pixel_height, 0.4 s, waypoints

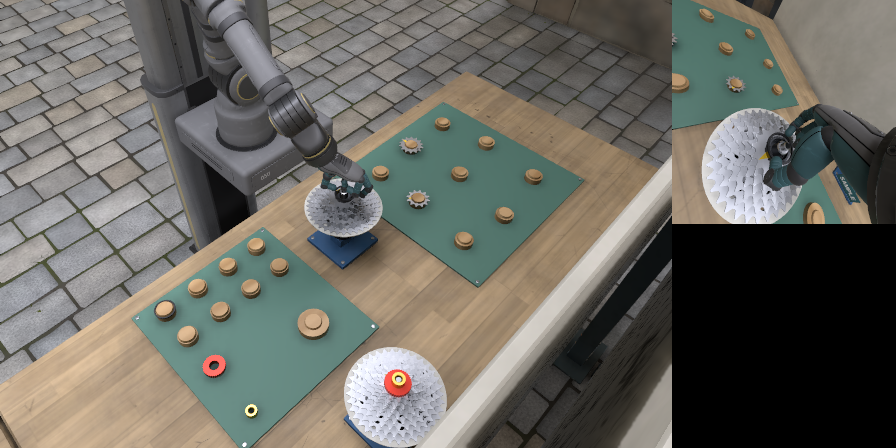R 23 747 707, -6 99 9, 96 9 -26, 22, tips 13 15 91, 13 63 92, 5 37 56. Base. Camera 892, 1 77 64, 100 -1 0

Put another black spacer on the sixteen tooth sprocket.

R343194140499500495485t500503499i500496499m500500500 B501501500
